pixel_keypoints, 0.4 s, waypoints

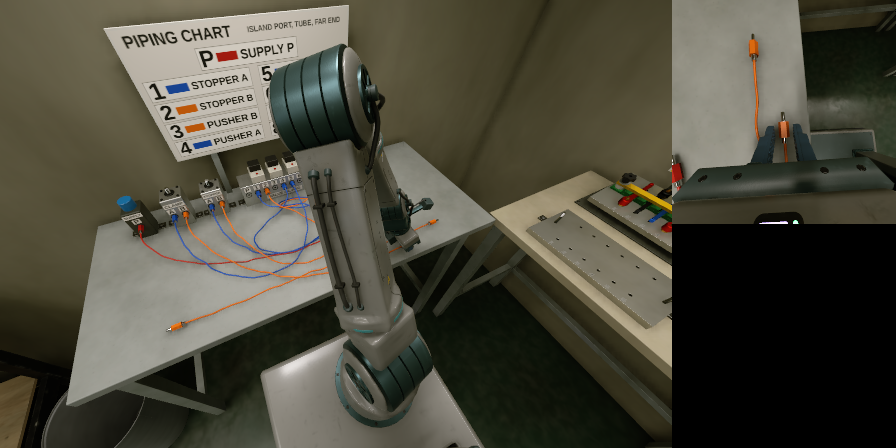R 210 58 773, 38 46 81, 43 68 -59, 25. Base. Head -24 49. Camera 638, 0 -65 -76

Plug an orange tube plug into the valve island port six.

R561499492566522484570530503 B500500500
